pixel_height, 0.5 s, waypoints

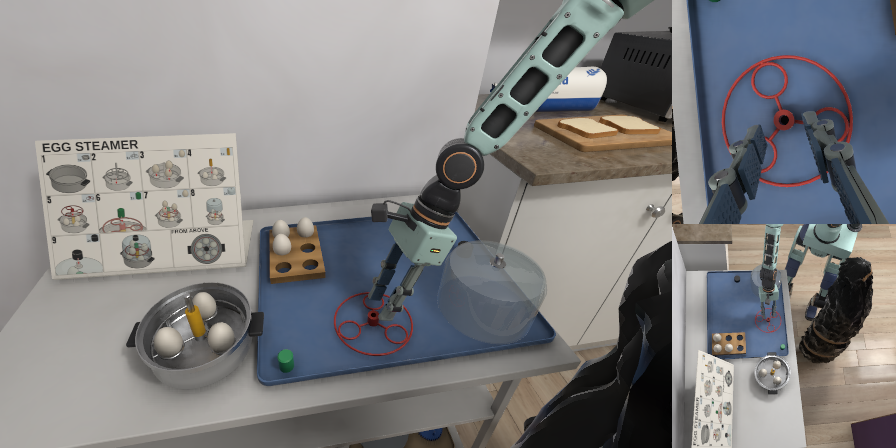R 87 484 450, -34 93 -10, -28 0 96, 40. Base. Camera 544, 0 57 82, 100 0 0

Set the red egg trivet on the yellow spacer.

R374310035500500500501 B500500500
